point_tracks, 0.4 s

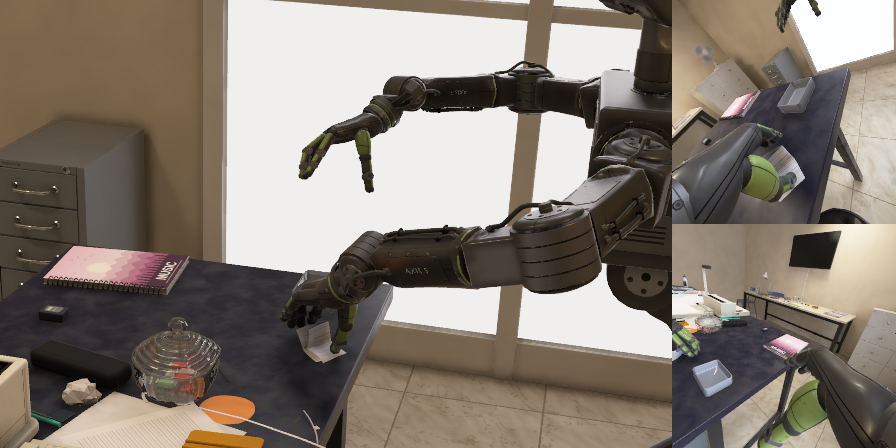R 5 -81 2000, -16 96 -22, -93 -22 -29, 96, tips 15 -12 123, 21 106 124, 4 106 125, -13 107 122, -28 104 102. L -9 173 1662, -5 88 48, 53 43 -73, 63, tips 16 -34 124, 21 -109 123, 4 -113 124, -13 -113 120, -29 -107 100. Camera 756, 4 -94 -35
0: (348.4, 114.4, 2.026)
1: (367.9, 185.2, 2.017)
2: (307.4, 170.2, 1.983)
3: (0.015, -0.012, 0.123)
4: (0.021, 0.106, 0.124)
5: (0.004, 0.106, 0.125)
6: (-0.013, 0.107, 0.122)
7: (-0.028, 0.104, 0.102)
10: (333.1, 270.1, 1.605)
11: (343.9, 353.8, 1.632)
12: (314.4, 325.7, 1.693)
13: (0.016, -0.034, 0.124)
14: (0.021, -0.109, 0.123)
15: (0.004, -0.113, 0.124)
16: (-0.013, -0.113, 0.120)
17: (-0.029, -0.107, 0.100)

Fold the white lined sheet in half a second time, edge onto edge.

0: (348.1, 114.4, 2.026)
1: (367.7, 185.1, 2.017)
2: (307.1, 170.2, 1.983)
10: (316.8, 264.8, 1.627)
11: (327.9, 347.6, 1.654)
12: (299.0, 319.8, 1.715)
13: (0.015, -0.033, 0.124)
14: (0.022, -0.111, 0.122)
15: (0.004, -0.112, 0.125)
16: (-0.013, -0.112, 0.120)
17: (-0.029, -0.107, 0.101)
